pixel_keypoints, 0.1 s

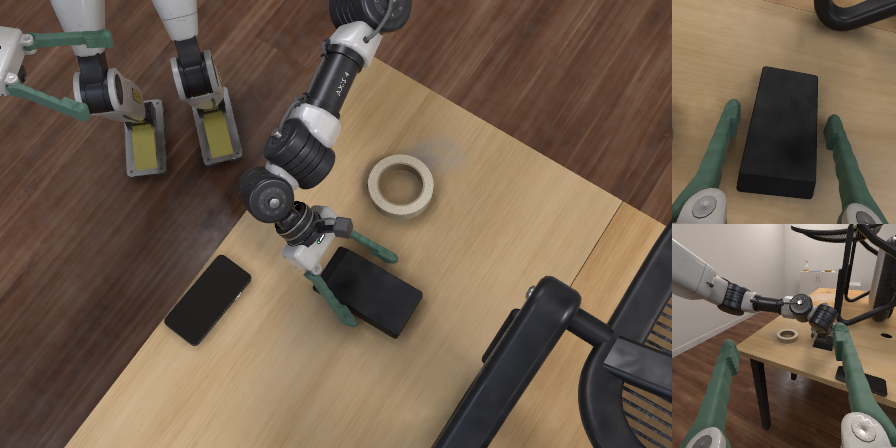R -364 -224 1327, 99 14 0, -13 87 -48, 124. L 53 105 1455, 64 60 48, -53 80 -29, 112. Camera 1424, -2 -35 -94

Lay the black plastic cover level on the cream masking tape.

R180259500 L484529500516629504545558496
